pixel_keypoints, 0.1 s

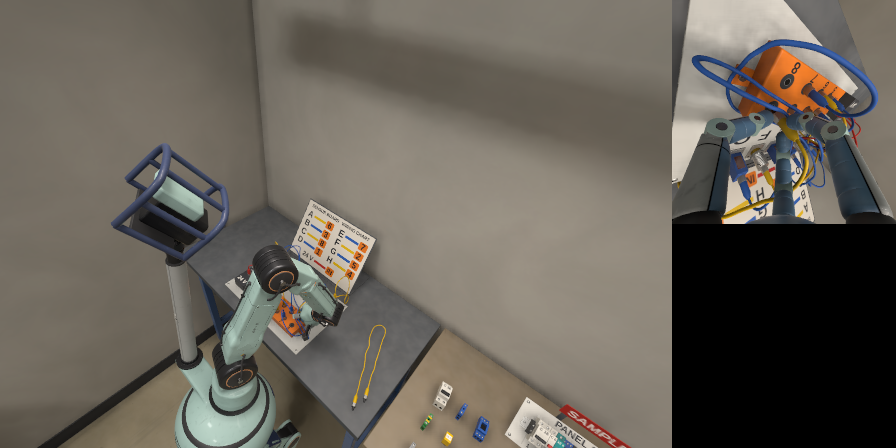R -147 379 1280, -52 27 81, -53 -84 -6, 18, tips 0 -23 147, 11 6 146, -14 7 147. Base. Camera 1191, 7 -77 -64

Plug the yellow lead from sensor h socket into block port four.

R477633503465639502463631503t500499500i492499496m509499496
